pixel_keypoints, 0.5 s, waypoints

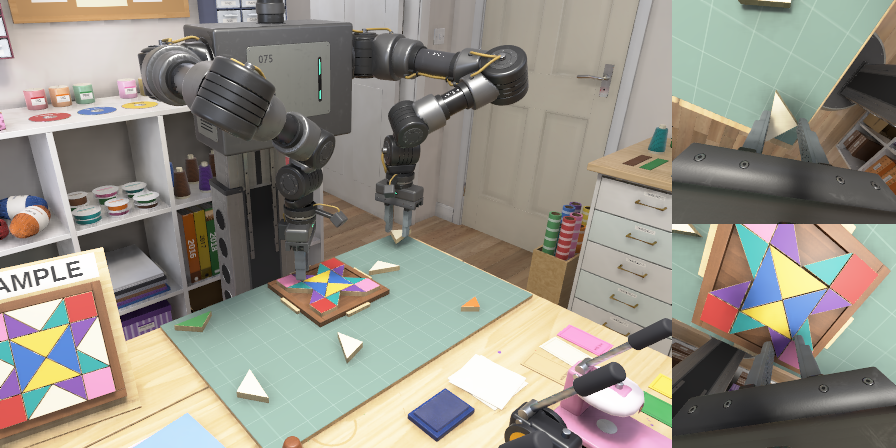R -72 99 1098, 0 91 42, -11 42 -90, 30. L 155 13 1290, 0 91 42, -81 -25 54, 38. Base. Camera 604, 0 -91 -42

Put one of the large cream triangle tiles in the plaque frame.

R487521403499592411476613405 L540451424528522415549522440 B500500500
